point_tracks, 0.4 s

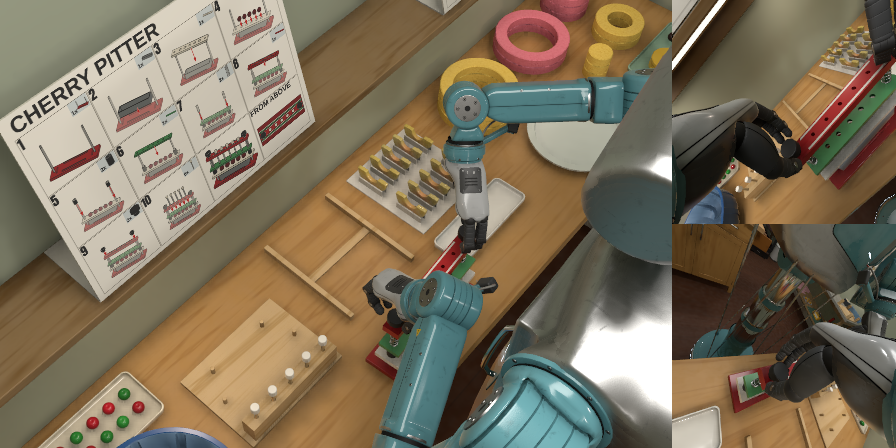R 219 12 1465, -1 58 81, 4 81 -58, 36, tips 16 21 125, 24 72 125, 6 72 126. L 93 143 1371, 1 57 82, 67 60 -43, 36, tips 15 -21 124, 24 -72 126, 6 -72 125. Base. Camera 1383, 0 -58 -82
0: (476.5, 185.9, 1.367)
1: (464.5, 216.6, 1.481)
2: (468.8, 244.0, 1.449)
3: (0.016, 0.021, 0.125)
4: (0.024, 0.072, 0.125)
5: (0.006, 0.072, 0.126)
10: (398.1, 274.2, 1.273)
11: (407.0, 326.5, 1.359)
12: (382.0, 303.1, 1.383)
13: (0.015, -0.021, 0.124)
14: (0.024, -0.072, 0.126)
15: (0.006, -0.072, 0.125)
base: (0.000, 0.000, 0.000)

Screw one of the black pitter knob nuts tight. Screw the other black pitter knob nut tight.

0: (475.7, 185.2, 1.366)
1: (455.5, 218.9, 1.477)
2: (478.0, 240.6, 1.451)
3: (0.016, 0.022, 0.125)
10: (399.6, 274.5, 1.272)
11: (413.0, 319.0, 1.366)
12: (377.4, 312.1, 1.373)
14: (0.024, -0.072, 0.125)
15: (0.006, -0.073, 0.125)
